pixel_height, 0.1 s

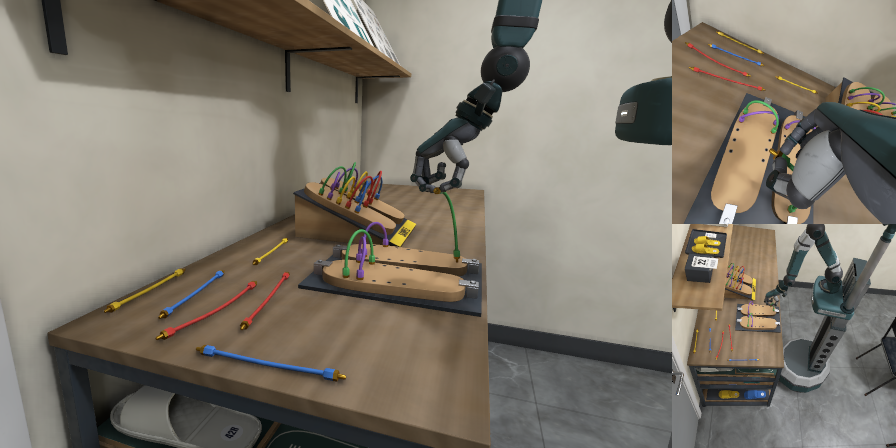R 186 125 715, 2 97 -26, -80 17 58, 1, tips 19 34 106, 18 56 108, 6 44 66. Base. Camera 307, 0 25 97, 100 -1 0

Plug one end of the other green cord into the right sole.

R424212155496501512499t500504498i501496498m500501498 B500500500
